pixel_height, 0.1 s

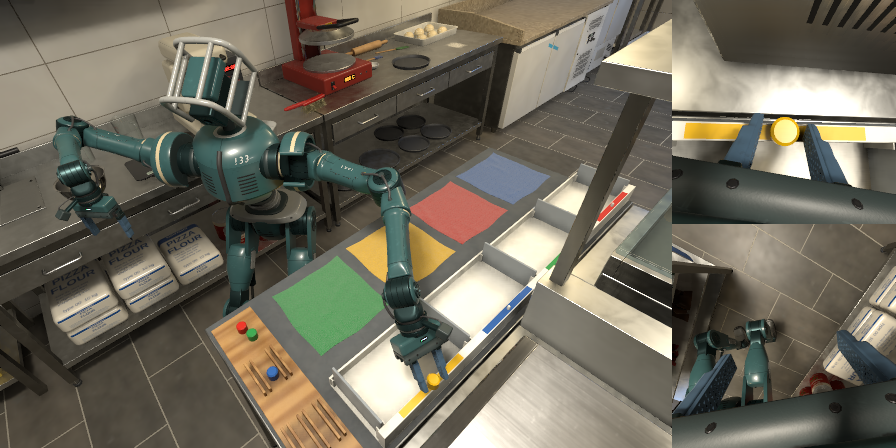R -740 692 832, 0 100 0, -98 0 18, 110. L 139 798 386, 28 82 -50, -87 -1 -49, 46. Base. Camera 876, -6 65 75, 100 9 0

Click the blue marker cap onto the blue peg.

R111231183 L431375086500501500500 B500500500
